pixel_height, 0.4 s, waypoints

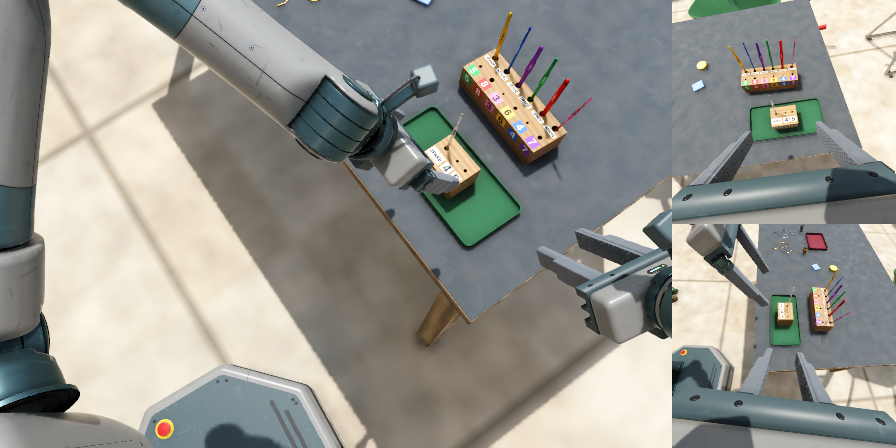R 237 639 181, -23 82 52, 91 0 41, 42. L 75 688 343, 42 86 28, 55 0 -83, 116. Camera 871, -6 94 32, 100 7 0

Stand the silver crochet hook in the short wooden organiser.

R566248232499501500500 L420148185500500501500
